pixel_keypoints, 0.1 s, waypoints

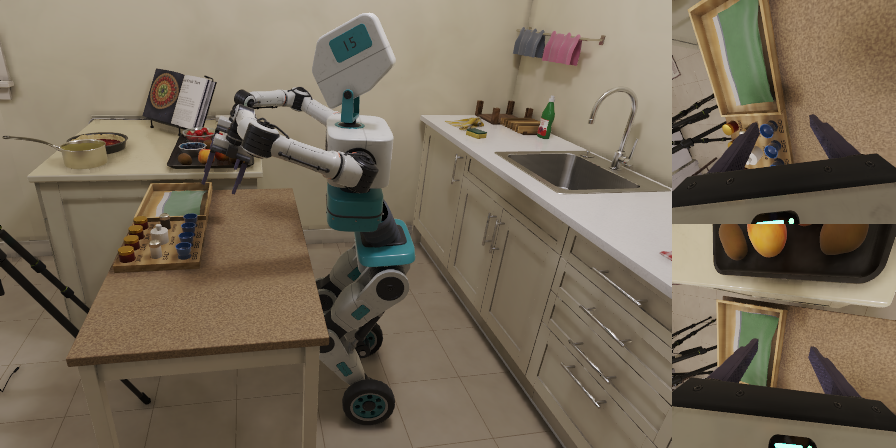R -443 -245 1821, -40 85 34, 90 29 32, 94. L -401 -133 1596, -40 85 35, 90 29 31, 94. Base. Camera 744, 4 -90 -44

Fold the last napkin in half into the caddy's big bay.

R399357490376396493408406492 L396387486407442488371430489 B500500500
